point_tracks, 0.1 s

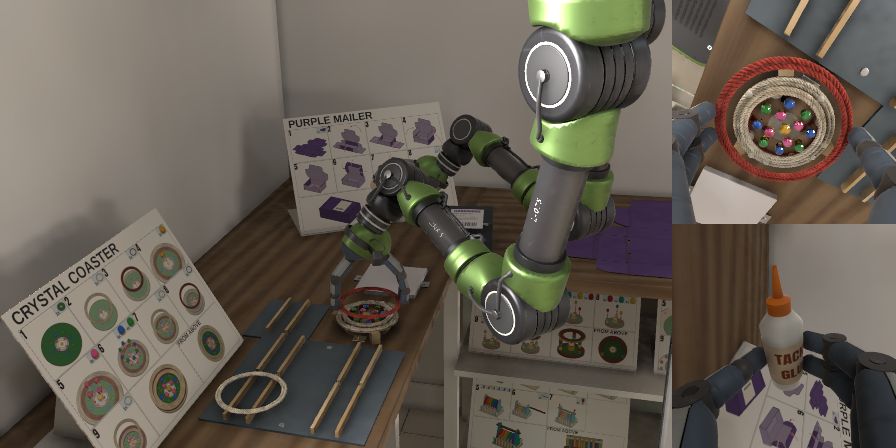R 107 -86 1828, -96 24 11, -26 -87 -41, 26, tips 0 -22 145, 12 22 146, -12 22 147. L 63 140 1493, 6 93 37, -99 11 -10, 113, tips 0 65 146, 12 -65 147, -12 -65 146. Base. Camera 1546, -5 -93 -38
0: (431.9, 172.8, 1.815)
1: (383.5, 194.5, 1.837)
2: (378.7, 176.7, 1.819)
3: (0.000, -0.022, 0.145)
4: (0.012, 0.022, 0.146)
5: (-0.012, 0.022, 0.147)
10: (365.2, 238.6, 1.448)
11: (333.3, 301.1, 1.486)
12: (402.7, 292.9, 1.500)
13: (0.000, 0.065, 0.146)
14: (0.012, -0.065, 0.147)
15: (-0.012, -0.065, 0.146)
base: (0.000, 0.000, 0.000)

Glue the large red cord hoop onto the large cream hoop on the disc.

0: (431.9, 172.8, 1.815)
1: (382.8, 191.7, 1.834)
2: (379.5, 179.5, 1.821)
3: (0.000, -0.014, 0.143)
4: (0.012, 0.015, 0.145)
5: (-0.012, 0.015, 0.145)
10: (365.0, 241.0, 1.455)
11: (337.0, 302.7, 1.493)
12: (398.6, 295.4, 1.506)
13: (0.000, 0.055, 0.147)
14: (0.012, -0.057, 0.148)
15: (-0.012, -0.056, 0.148)
